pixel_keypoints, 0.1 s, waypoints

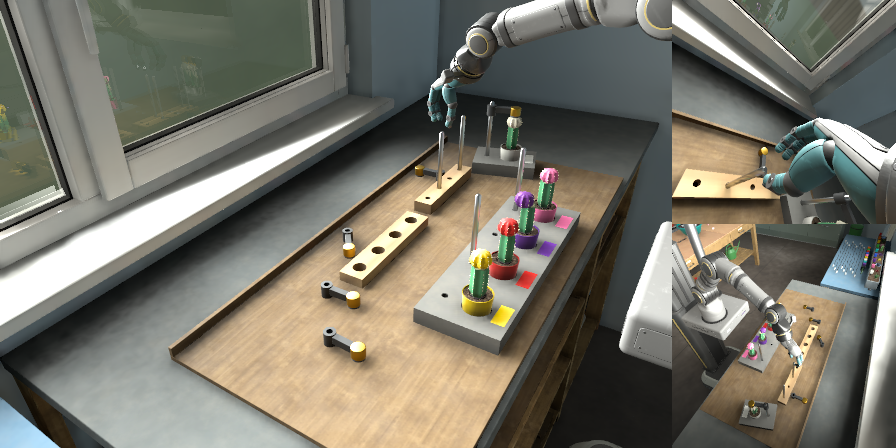R 226 -222 1160, 4 86 51, -41 -45 79, 30, tips 13 18 105, 20 61 105, 5 61 105. Base. Camera 615, -5 -86 -52

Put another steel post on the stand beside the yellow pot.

R608261502611351504600341500t500503500i500498500m500498500 B500500500
